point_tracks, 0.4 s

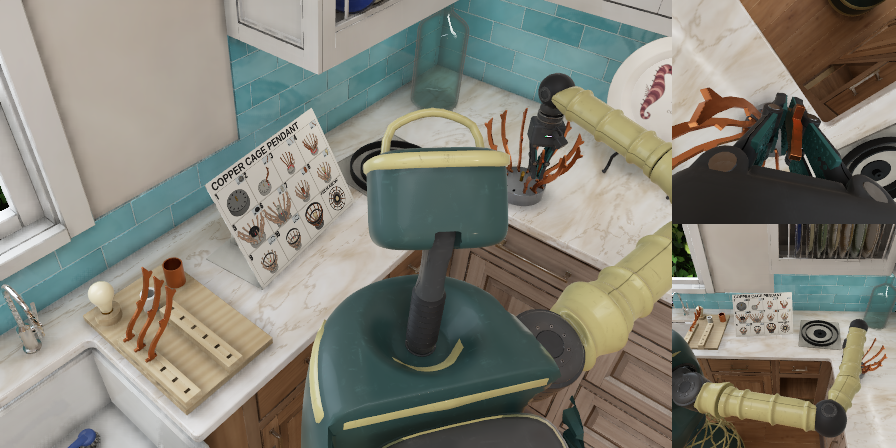R 542 -148 1660, -2 78 62, -100 -6 4, 5. Base. Camera 1143, 1 -75 -66
0: (545.5, 129.2, 1.586)
1: (540.1, 168.4, 1.660)
2: (530.6, 167.9, 1.661)
base: (0.000, 0.000, 0.000)

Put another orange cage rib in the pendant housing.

0: (544.6, 132.2, 1.592)
1: (538.2, 171.1, 1.666)
2: (530.8, 170.7, 1.667)
